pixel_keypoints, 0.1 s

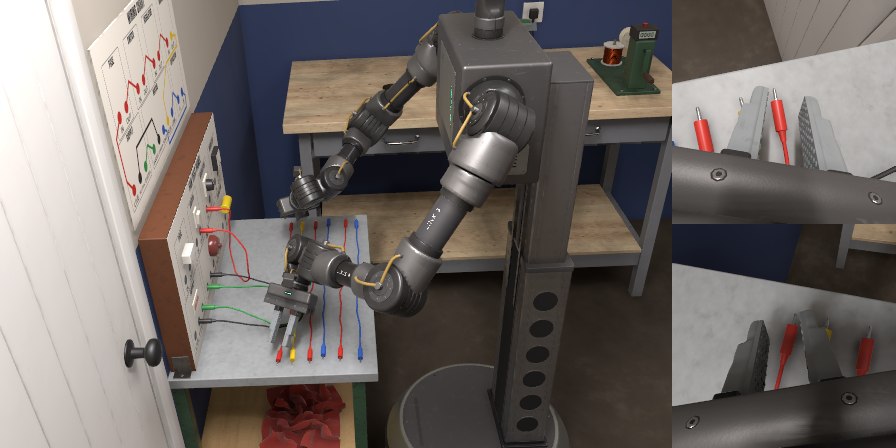R -131 -33 2028, -26 25 93, 91 -27 33, 27. L -130 265 1579, -27 95 -15, -90 -20 39, 27. Base. Camera 1128, -5 -84 -54

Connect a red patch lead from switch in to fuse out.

R463471503447491504462485503 L456599503435672502453680503 B500500500
